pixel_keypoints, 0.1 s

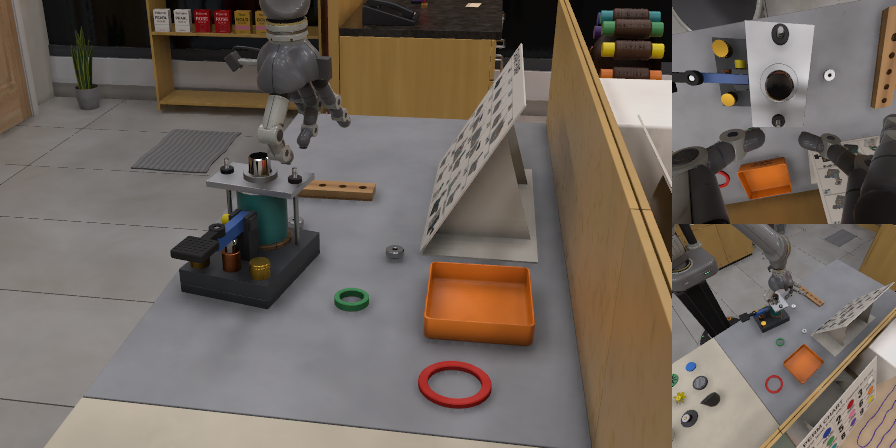R -62 -112 1251, 5 88 46, 39 -44 81, 40, tips 0 -36 160, 30 124 157, 0 28 160, -30 122 159. Base. Camera 625, -2 -91 -42

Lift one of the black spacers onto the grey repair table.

R453286499450409501466389498t500502502i500500501m500498500r500503497 B500500500
